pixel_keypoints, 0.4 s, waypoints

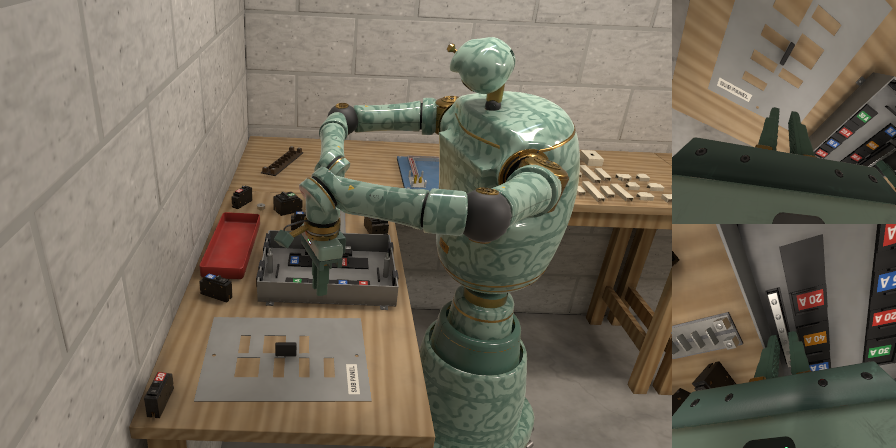R -18 41 1520, -4 88 47, -1 47 -88, 15. L -33 125 1141, -4 89 46, -36 -45 82, 15. Base. Camera 1661, 4 -88 -47

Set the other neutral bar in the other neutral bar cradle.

R496413510 L485513500 B500500500
